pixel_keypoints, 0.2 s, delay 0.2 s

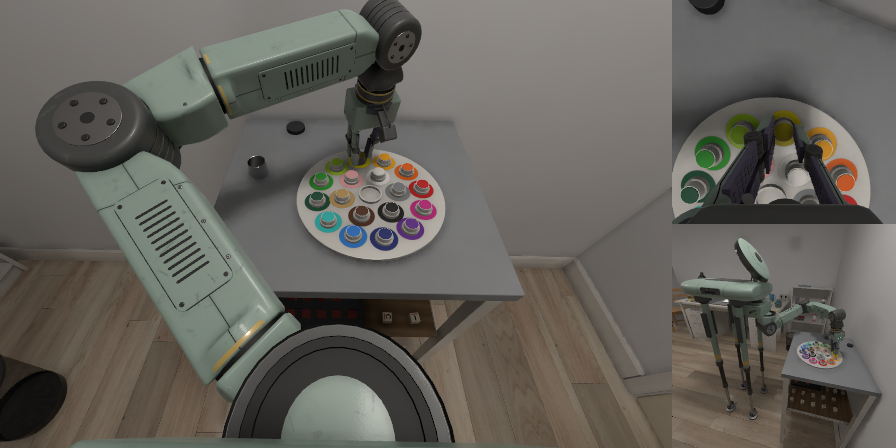R 55 -158 600, -7 43 90, 95 -26 19, 24. Base. Head 1 53. Camera 1225, 0 -60 -80

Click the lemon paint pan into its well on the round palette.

R533335525520400524527397517 B500500500 E499500
